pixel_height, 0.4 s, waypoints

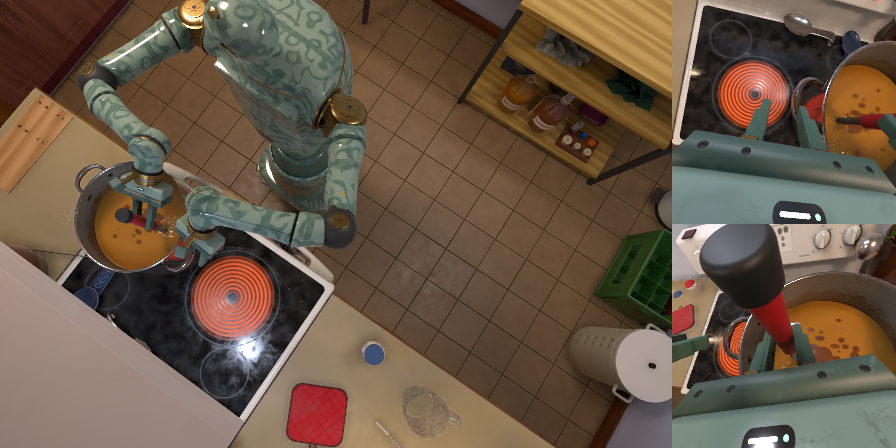R -486 1028 171, -29 60 -74, -93 0 37, 25. L -352 1039 86, -36 82 -44, -78 -1 62, 36. Base. Camera 1338, 0 99 16, 100 -1 0

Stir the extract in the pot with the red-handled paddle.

R113240310499500500475 L195255299500501500500 B500500500
